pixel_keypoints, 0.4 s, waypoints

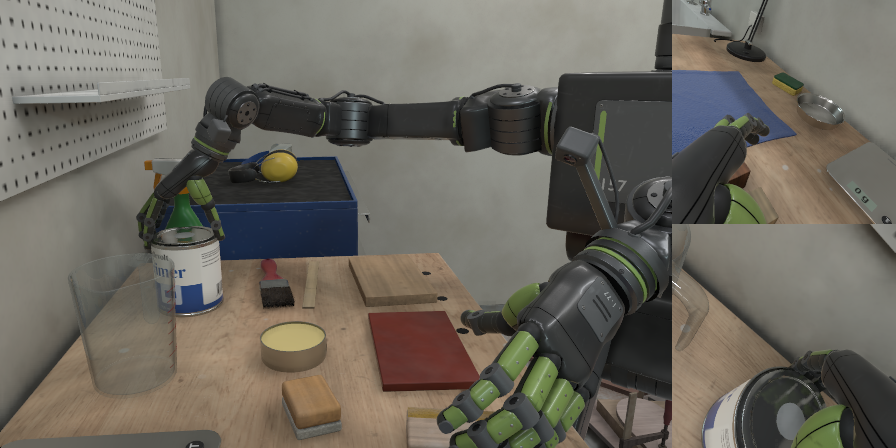R -234 20 877, 13 94 31, -98 16 -9, 96, tips 15 1 126, 21 111 121, 3 113 121, -13 110 119, -28 104 102. L 90 116 435, -77 51 39, 28 -27 92, 96, tips 15 36 106, 21 -129 107, 4 -130 108, -13 -131 104, -31 -125 83. Camera 370, -1 -96 -27

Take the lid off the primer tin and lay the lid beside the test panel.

R343396496368504492349508501t503558490i499465506m501479503r500495501l500500500 L753613500t500487512i500514511m500514511r500514512l503512512
